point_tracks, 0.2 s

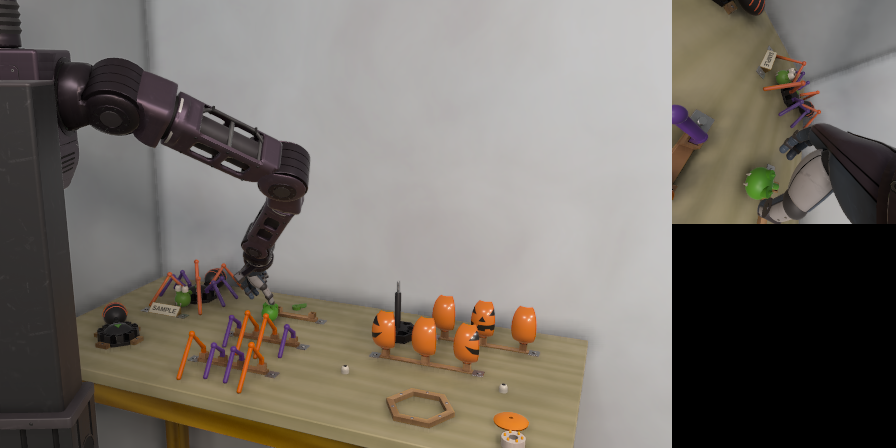R -173 170 1567, 34 82 46, -65 -15 75, 58, tips 13 4 104, 20 75 105, 5 75 105, -8 34 55, -18 33 50. Base. Camera 611, 0 -97 -24
0: (239.7, 254.9, 1.511)
1: (270.4, 299.8, 1.538)
2: (251.3, 292.0, 1.596)
3: (0.013, 0.004, 0.104)
4: (0.020, 0.075, 0.105)
5: (0.005, 0.075, 0.105)
6: (-0.008, 0.034, 0.055)
7: (-0.018, 0.033, 0.050)
base: (0.000, 0.000, 0.000)

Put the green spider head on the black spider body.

0: (239.6, 255.1, 1.511)
1: (270.5, 300.0, 1.538)
2: (251.5, 292.1, 1.596)
3: (0.012, 0.003, 0.105)
4: (0.019, 0.076, 0.105)
5: (0.005, 0.074, 0.105)
6: (-0.008, 0.034, 0.056)
7: (-0.018, 0.033, 0.049)
